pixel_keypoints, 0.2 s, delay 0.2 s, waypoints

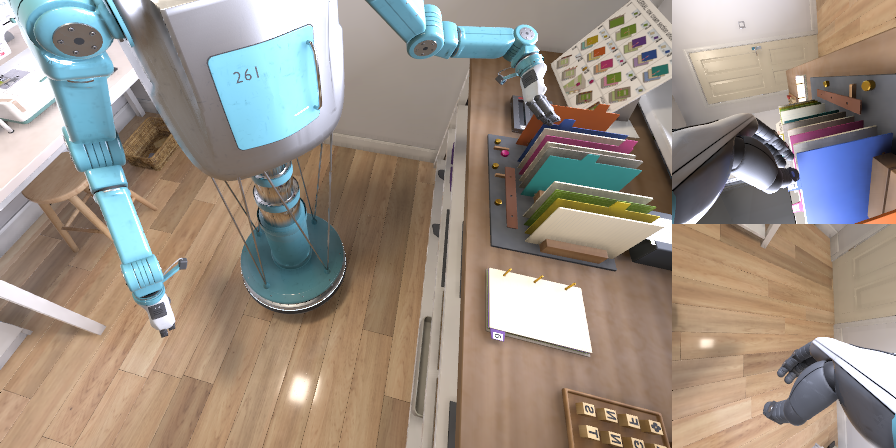R -471 244 851, -46 21 86, 30 95 -7, 40, tips 15 19 125, 21 74 125, 4 75 126. L 577 -284 832, 70 69 19, 47 -64 61, 12, tips 15 -33 124, 21 -60 125, 4 -60 125. Base. Camera 1464, 0 -55 -84

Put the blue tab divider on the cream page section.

R328633500326613501331649499t500499500i500500501m500499500 L681303527707350524706355530t500500500i500500500 B500499500
